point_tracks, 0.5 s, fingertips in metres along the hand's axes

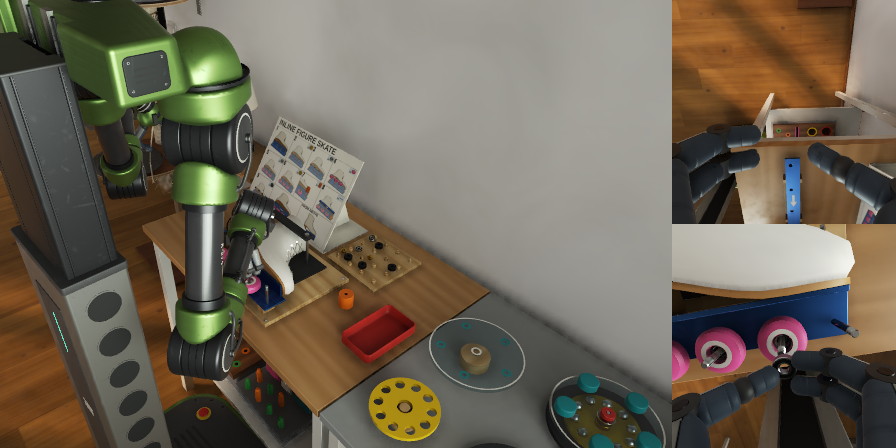R -230 119 1325, -3 83 56, 59 47 -66, 9, tips 0 -13 128, 12 15 131, -12 12 130. L -589 -249 1724, -3 83 56, 83 -29 47, 39, tips 0 28 129, 12 -27 131, -12 -27 131. Base. Camera 960, 3 -83 -56
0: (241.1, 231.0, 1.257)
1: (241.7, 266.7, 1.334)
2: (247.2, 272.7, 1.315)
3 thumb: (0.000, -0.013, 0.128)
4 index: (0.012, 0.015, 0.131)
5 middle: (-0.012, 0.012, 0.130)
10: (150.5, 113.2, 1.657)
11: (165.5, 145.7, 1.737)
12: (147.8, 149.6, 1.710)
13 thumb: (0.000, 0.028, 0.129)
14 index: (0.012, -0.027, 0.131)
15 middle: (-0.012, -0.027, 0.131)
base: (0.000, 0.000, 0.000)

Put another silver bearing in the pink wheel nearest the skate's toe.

0: (244.2, 237.2, 1.275)
1: (245.5, 273.0, 1.349)
2: (249.2, 277.1, 1.336)
3 thumb: (0.000, -0.007, 0.124)
4 index: (0.012, 0.007, 0.127)
5 middle: (-0.012, 0.011, 0.130)
10: (150.6, 113.2, 1.657)
11: (165.5, 145.7, 1.738)
12: (147.9, 149.6, 1.710)
15 middle: (-0.012, -0.028, 0.131)
